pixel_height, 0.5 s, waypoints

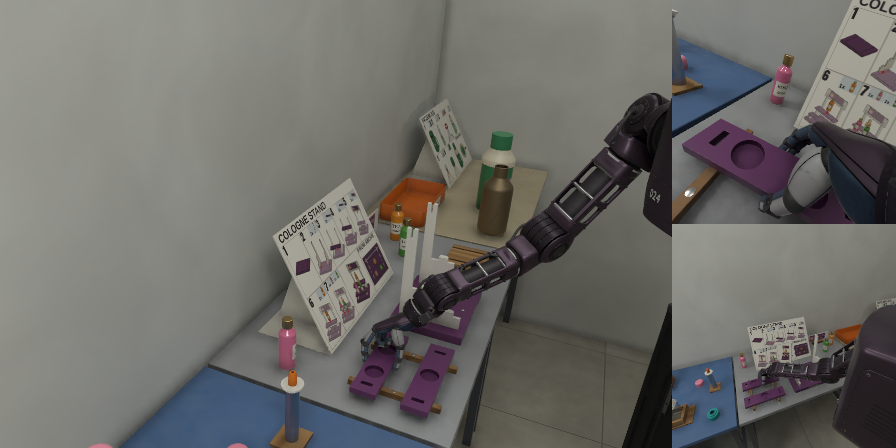R 131 791 1017, -15 93 -34, -91 0 41, 54, tips 13 5 105, 20 71 106, 5 72 105, -8 34 56, -18 33 50. Base. Camera 816, 2 42 91, 100 -4 0

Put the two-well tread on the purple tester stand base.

R381351048500500500483t500512500i499494500m500494499r500500496l502500497 B500500500
